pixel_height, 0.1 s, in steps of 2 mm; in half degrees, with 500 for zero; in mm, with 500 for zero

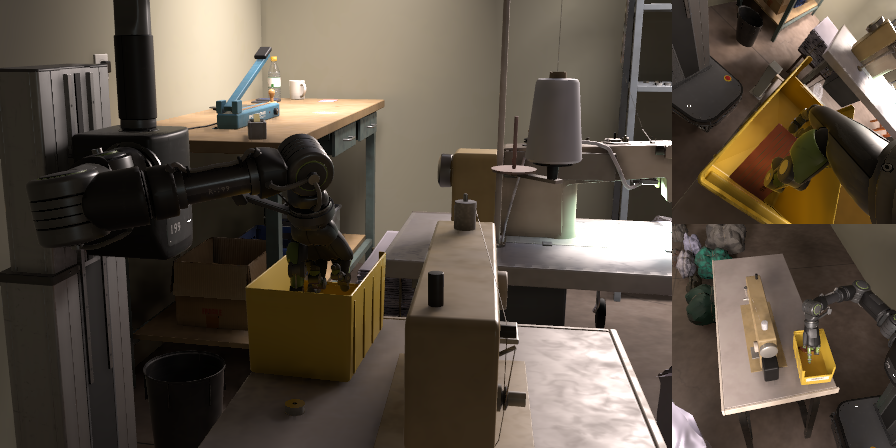R -43 370 1122, -7 96 -26, 26 27 93, 29, tips 19 19 98, 19 82 97, 6 47 62, -18 132 87, -26 44 58. Camera 1218, 0 22 97, 100 0 0

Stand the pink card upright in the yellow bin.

R306299424499500500501t500500500i500500500m500500500r500500500
